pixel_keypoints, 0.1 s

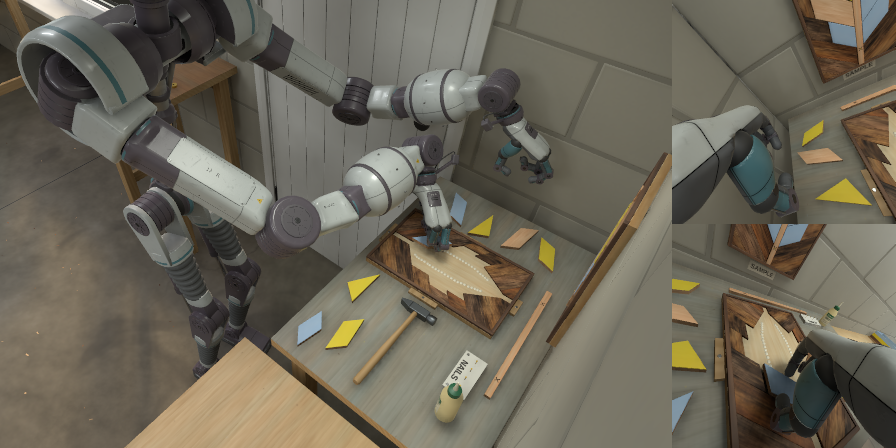R 261 48 1354, -2 72 69, 20 68 -70, 19, tips 24 30 134, 26 84 135, 9 56 78. L 488 -122 1324, -3 68 73, -91 -32 26, 28, tips 24 -25 133, 25 -92 135, 8 -55 93. Base. Camera 1897, 3 -69 -73

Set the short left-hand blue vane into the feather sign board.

R601478503592522499595531507t500510496i502489496m500500500 L694377499670425500691434499t500500500i500501500m501500500 B500500500
